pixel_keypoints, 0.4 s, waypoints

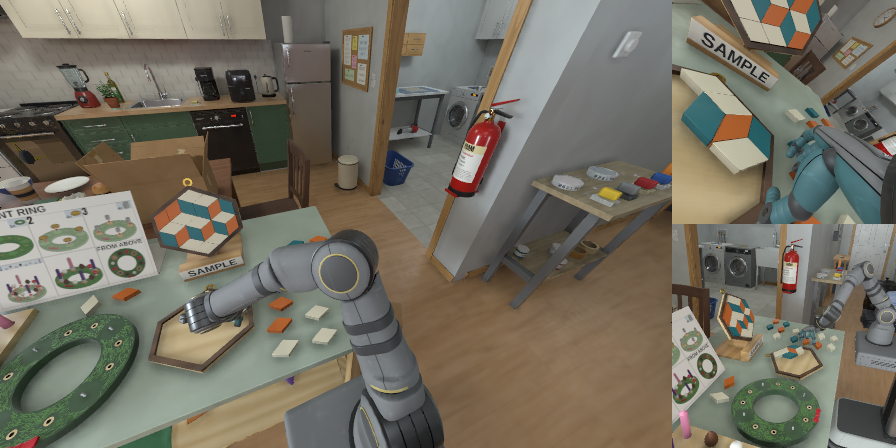R -258 250 643, -3 77 64, 15 -63 77, 28, tips 13 11 91, 13 67 92, 5 37 60. Base. Camera 1448, 0 -78 -63

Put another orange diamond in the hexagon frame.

R432600490437652483443624495t500500500i500500500m500500502 B500500500
